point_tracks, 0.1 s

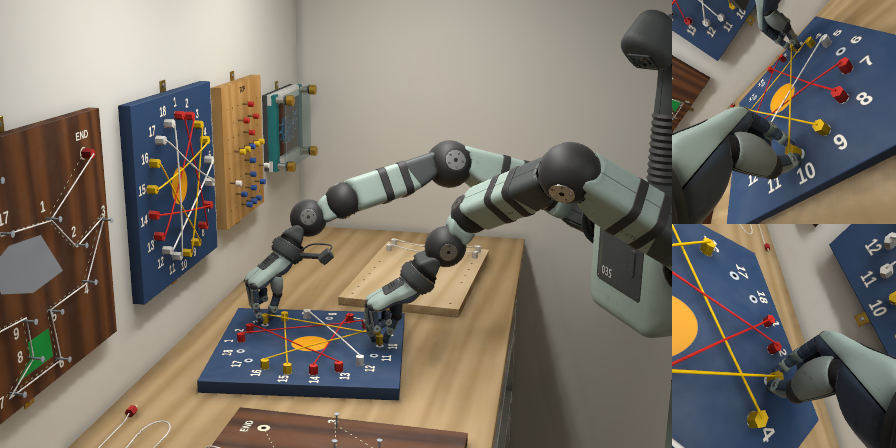R -133 172 1675, 0 97 25, -90 11 -42, 1, tips 10 30 105, 13 49 106, 5 38 52, -8 36 47. L 79 200 1578, -6 95 30, 99 3 10, 0, tips 12 -31 104, 15 -51 105, 6 -37 53, -8 -36 46. Base. Camera 1482, -1 -96 -27
0: (262.7, 253.6, 1.645)
1: (269.4, 313.8, 1.680)
2: (258.8, 315.6, 1.671)
3: (0.010, 0.030, 0.105)
4: (0.013, 0.049, 0.106)
5: (0.005, 0.038, 0.052)
6: (-0.008, 0.036, 0.047)
10: (384.9, 272.3, 1.542)
11: (385.5, 335.7, 1.579)
12: (374.2, 335.6, 1.577)
13: (0.012, -0.031, 0.104)
14: (0.015, -0.051, 0.105)
15: (0.006, -0.037, 0.053)
16: (-0.008, -0.036, 0.046)
base: (0.000, 0.000, 0.000)

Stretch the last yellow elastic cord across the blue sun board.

0: (262.1, 256.3, 1.649)
1: (268.8, 316.2, 1.684)
2: (259.5, 318.4, 1.674)
3: (0.014, 0.050, 0.097)
4: (0.017, 0.029, 0.098)
10: (383.9, 275.5, 1.543)
11: (385.5, 338.9, 1.580)
12: (374.2, 338.2, 1.580)
13: (0.014, -0.047, 0.098)
14: (0.016, -0.034, 0.099)
15: (0.006, -0.037, 0.052)
